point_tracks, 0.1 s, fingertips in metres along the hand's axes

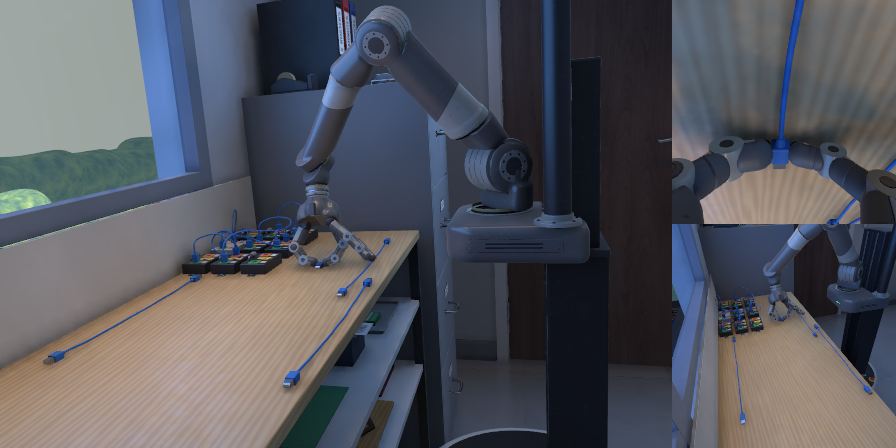R -37 105 1421, 6 99 -16, 97 -10 -23, 12, tips 0 -22 158, 30 126 156, 0 13 161, -30 124 157. Base. Camera 378, -9 -98 -19
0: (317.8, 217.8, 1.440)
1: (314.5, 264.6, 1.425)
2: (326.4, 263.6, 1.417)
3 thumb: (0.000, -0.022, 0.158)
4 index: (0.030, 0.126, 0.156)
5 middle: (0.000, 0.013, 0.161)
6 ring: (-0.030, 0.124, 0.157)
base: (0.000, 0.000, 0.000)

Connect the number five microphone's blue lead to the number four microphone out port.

0: (318.4, 218.9, 1.440)
1: (317.3, 265.5, 1.423)
2: (324.9, 264.9, 1.419)
3 thumb: (0.000, -0.002, 0.146)
4 index: (0.030, 0.119, 0.162)
5 middle: (0.000, -0.019, 0.137)
6 ring: (-0.030, 0.117, 0.163)
